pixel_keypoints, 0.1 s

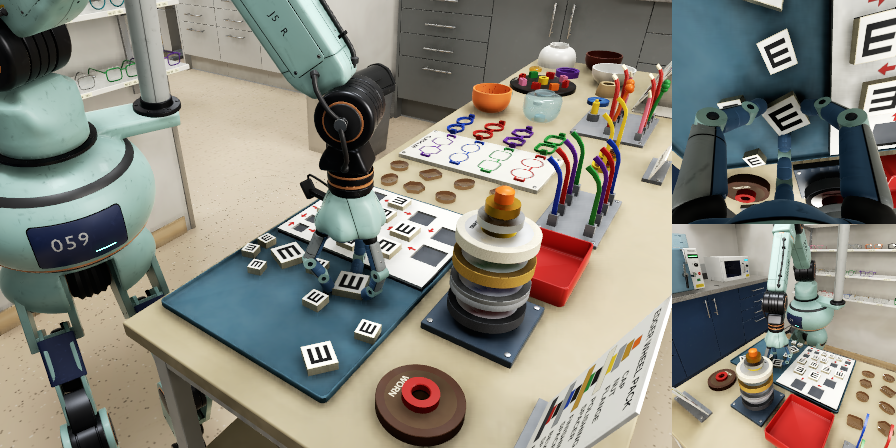R 20 81 750, 1 85 52, 98 -11 16, 46, tips 0 -31 146, 25 15 146, -28 17 146. Base. Camera 485, -2 -85 -52

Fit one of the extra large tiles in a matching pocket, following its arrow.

R513471498496583500530576496t500508498i491494497m510492496 B500500500
